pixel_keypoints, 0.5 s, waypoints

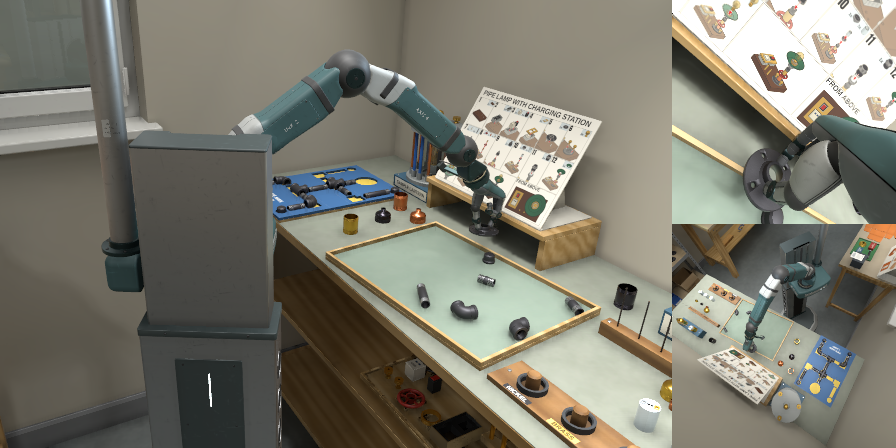R 388 1 1616, -4 93 36, 91 -12 40, 14, tips 16 25 124, 16 63 125, 6 45 63. Base. Camera 743, 3 -91 -41

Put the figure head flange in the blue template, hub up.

R654432500644499502651498498t503523493i503479492m500500500 B500500669
